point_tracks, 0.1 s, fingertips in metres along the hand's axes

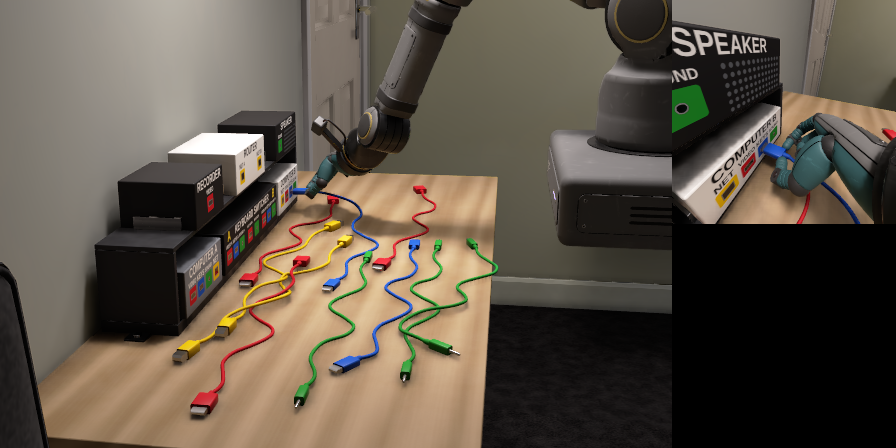R -50 -49 1529, -66 69 29, 11 -29 95, 4, tips 12 30 90, 15 54 91, 5 38 53. Base. Camera 1165, -1 -96 -28
0: (353.3, 141.2, 1.494)
1: (303.7, 195.1, 1.518)
2: (305.8, 191.4, 1.540)
3 thumb: (0.012, 0.030, 0.090)
4 index: (0.015, 0.054, 0.091)
5 middle: (0.005, 0.038, 0.053)
base: (0.000, 0.000, 0.000)

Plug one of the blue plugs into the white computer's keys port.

0: (352.4, 141.4, 1.495)
1: (302.8, 195.3, 1.518)
2: (305.0, 191.3, 1.542)
3 thumb: (0.012, 0.028, 0.090)
4 index: (0.015, 0.055, 0.091)
